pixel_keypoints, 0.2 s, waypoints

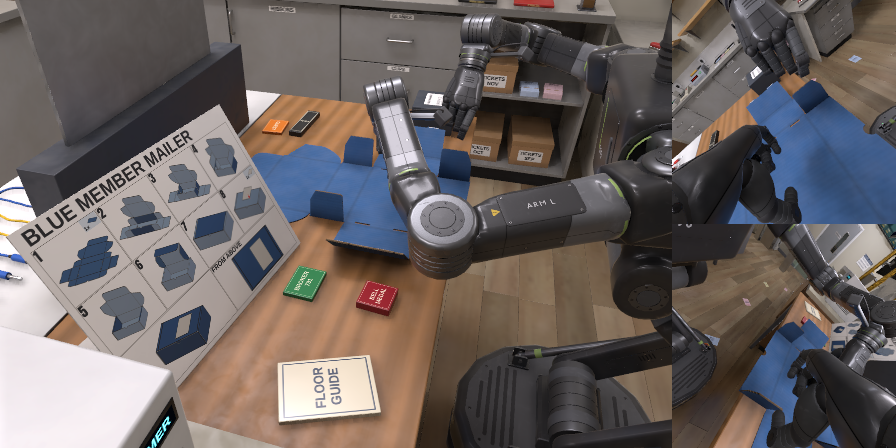R 278 -198 1150, -8 79 61, -31 57 -76, 31, tips 16 15 107, 16 78 107, 6 43 74, -10 40 67, -22 39 60. L 130 -110 1099, -1 83 56, -30 53 -80, 33, tips 17 -14 110, 16 -81 111, 6 -43 74, -10 -40 66, -21 -39 60. Base. Camera 637, 0 -81 -59

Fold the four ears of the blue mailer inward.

R637288500t500500500m500500500r500500500l500500500 L565342500557435490564409509t497522514i499479513m500500500r500500501l500500500
